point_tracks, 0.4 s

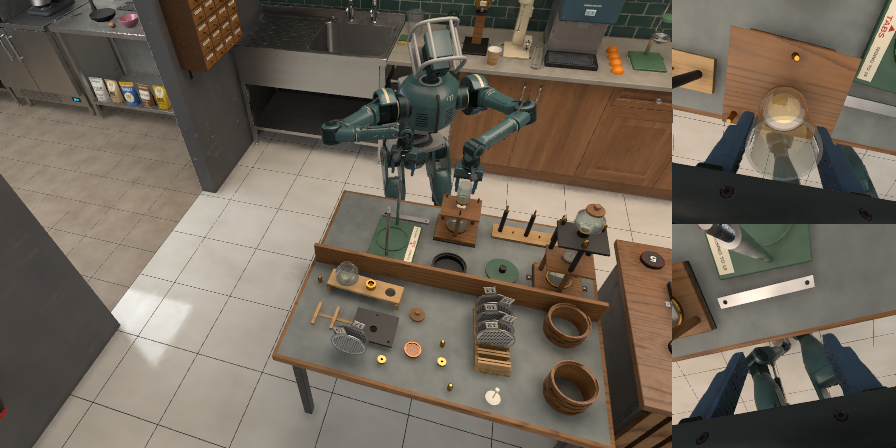R 291 -229 1882, 5 69 72, -95 -18 24, 74. L 535 -143 1794, 5 70 72, -95 -18 24, 57. Base. Camera 1480, -5 -69 -73
0: (403.6, 147.9, 1.795)
1: (412.5, 172.1, 1.871)
2: (391.2, 168.7, 1.893)
10: (468.8, 165.8, 1.708)
11: (454.4, 187.2, 1.804)
12: (473.5, 190.1, 1.785)
base: (0.000, 0.000, 0.000)

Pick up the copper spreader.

10: (468.8, 166.3, 1.710)
11: (455.2, 187.7, 1.804)
12: (472.6, 190.4, 1.787)
